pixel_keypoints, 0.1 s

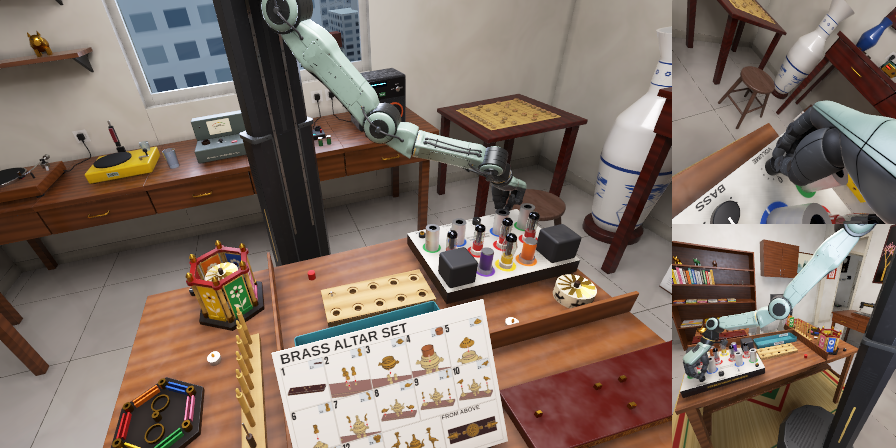R 571 -50 1245, 11 82 56, 82 -40 42, 0, tips 20 53 146, 30 65 149, 8 62 148, -13 49 73. Base. Camera 818, -10 -82 -56

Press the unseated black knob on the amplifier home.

R668429499661476499664473499t500496501i500500500m500503501r500501502 B500500500
